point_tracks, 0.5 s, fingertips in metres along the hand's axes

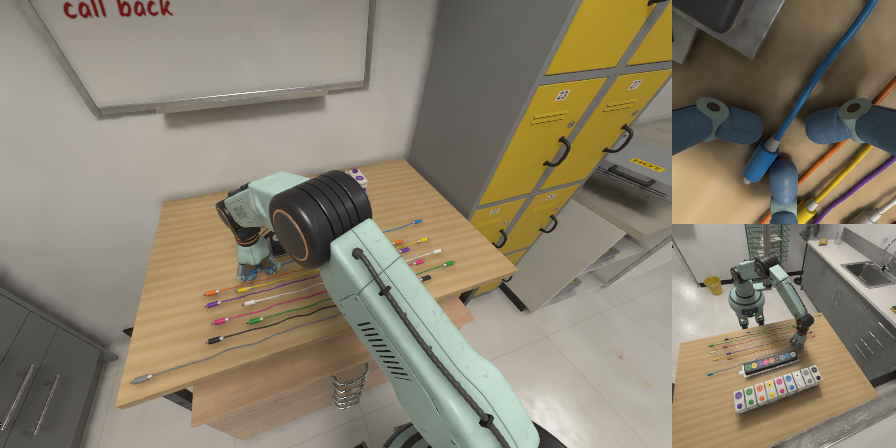R -231 147 772, 1 72 70, 37 65 -67, 30, tips 0 -23 133, 20 11 133, -20 11 133. Base. Camera 647, 0 -72 -70
0: (250.1, 245.4, 0.689)
1: (258.3, 265.0, 0.789)
2: (261.0, 277.5, 0.756)
3 thumb: (0.000, -0.023, 0.133)
4 index: (0.020, 0.011, 0.133)
5 middle: (-0.020, 0.011, 0.133)
base: (0.000, 0.000, 0.000)

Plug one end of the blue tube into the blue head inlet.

0: (250.3, 246.2, 0.690)
1: (258.5, 266.4, 0.788)
2: (260.9, 277.5, 0.759)
3 thumb: (0.000, -0.018, 0.132)
4 index: (0.016, 0.009, 0.133)
5 middle: (-0.016, 0.009, 0.132)
